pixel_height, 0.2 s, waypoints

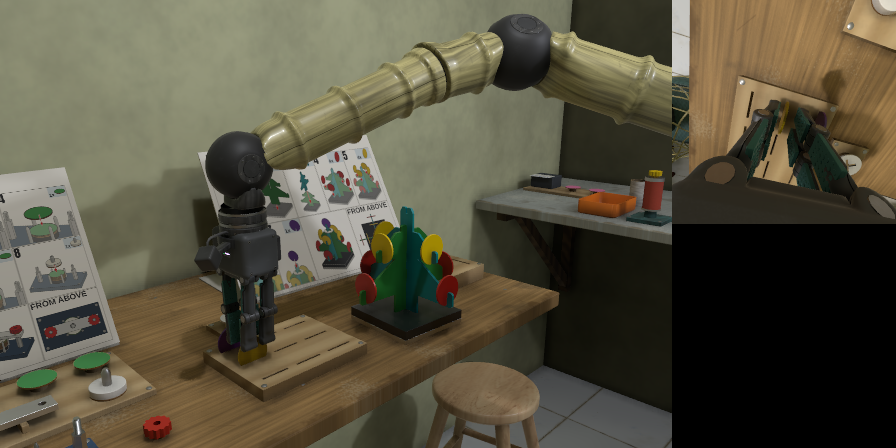R -125 347 747, 1 100 -1, -67 1 74, 22. Camera 411, 0 25 97, 100 2 0

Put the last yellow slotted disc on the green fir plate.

R250341046500500501500
